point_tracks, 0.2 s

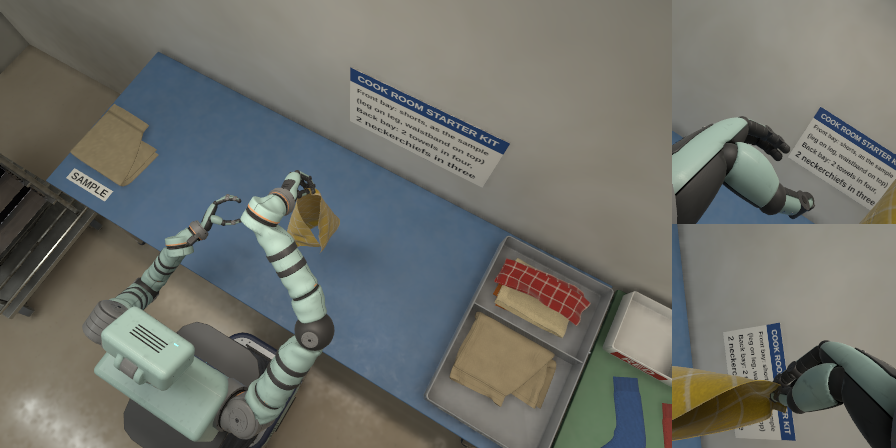R -66 -85 1208, 55 16 82, 7 -99 14, 0, tips 13 39 103, 19 44 106, 4 36 103. L -300 -41 1473, 100 -4 8, 6 98 -17, 49, tips 12 -8 104, 17 -70 105, 3 -70 105. Base. Camera 1707, -2 -34 -94
0: (277.4, 178.0, 1.110)
1: (308.4, 193.1, 1.207)
2: (309.0, 185.2, 1.210)
3: (0.013, 0.039, 0.103)
4: (0.019, 0.044, 0.106)
5: (0.004, 0.036, 0.103)
10: (196.3, 211.3, 1.463)
11: (236.7, 220.8, 1.467)
12: (236.2, 198.5, 1.479)
13: (0.012, -0.008, 0.104)
14: (0.017, -0.070, 0.105)
15: (0.003, -0.070, 0.105)
base: (0.000, 0.000, 0.000)

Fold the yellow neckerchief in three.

0: (274.7, 177.3, 1.115)
1: (308.8, 192.3, 1.206)
2: (309.4, 184.5, 1.209)
3: (0.018, 0.071, 0.083)
4: (0.014, 0.017, 0.091)
5: (0.005, 0.028, 0.098)
10: (196.4, 211.3, 1.463)
11: (236.8, 220.8, 1.467)
12: (236.3, 198.5, 1.479)
14: (0.018, -0.070, 0.105)
15: (0.003, -0.071, 0.105)
